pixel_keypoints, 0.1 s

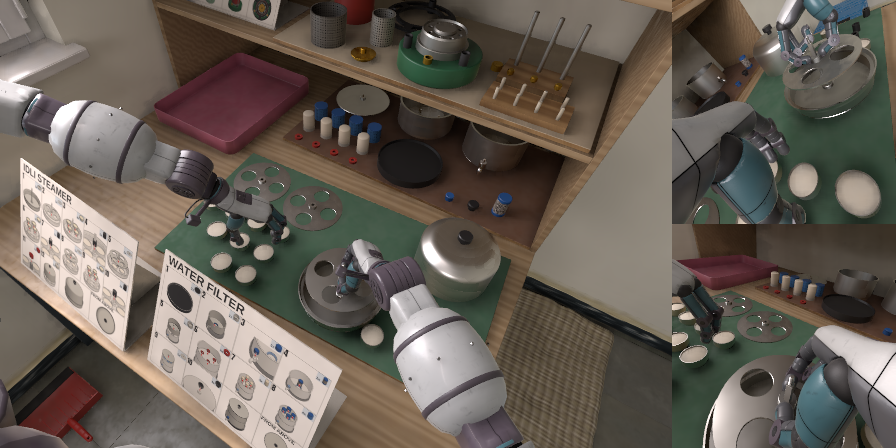R 16 126 966, -44 51 74, 17 -76 63, 7, tips 25 37 133, 27 74 136, 9 56 79. L -204 35 1040, -4 62 78, -98 12 -14, 69, tips 22 -13 153, 33 -103 155, 9 -103 154. Base. Camera 926, 3 -63 -77

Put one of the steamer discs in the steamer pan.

R528559539504596538505586533t501511496i501490495m500500500 L408460490395511491433505492t500500500i500500500m500500500 B500500500
